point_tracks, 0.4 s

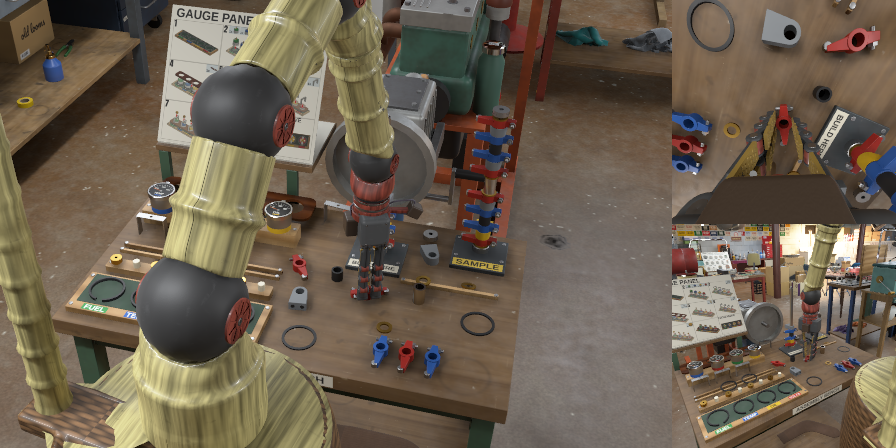R 59 113 1544, -2 81 59, -18 -58 79, 25. Camera 1806, 2 -81 -59
0: (368.7, 231.9, 1.474)
1: (368.5, 290.4, 1.526)
2: (363.5, 275.2, 1.562)

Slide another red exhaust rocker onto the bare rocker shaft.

0: (369.1, 217.6, 1.454)
1: (368.3, 275.4, 1.511)
2: (365.3, 263.6, 1.539)
